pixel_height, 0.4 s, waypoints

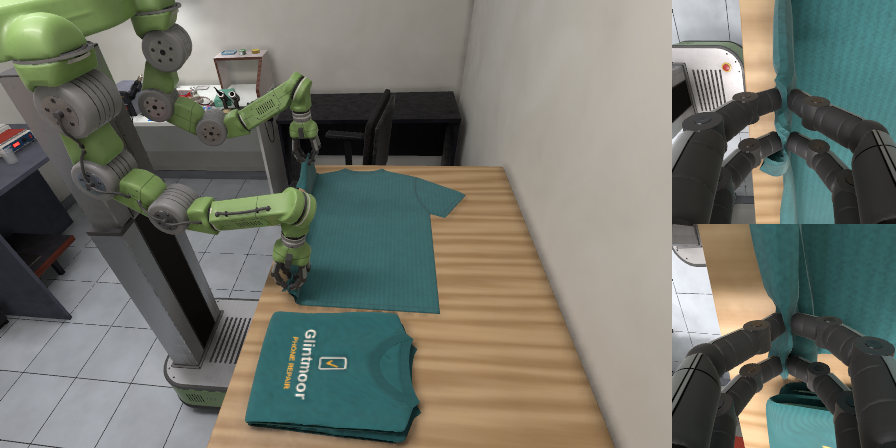R -176 747 668, -20 98 2, 97 20 -12, 0, tips 18 -4 147, 18 11 146, -18 8 147, -18 -8 147. L -147 660 1155, 0 100 0, 99 0 -13, 0, tips 19 8 147, 18 -8 147, -18 -8 147, -18 9 147. Base. Camera 809, -4 64 77, 100 7 0

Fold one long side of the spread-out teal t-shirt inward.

R279279062500500500500t500531478i500459471m500456466r500542468 L307158150500500500500t500469480i500543467m500542468r500456467 B526499500
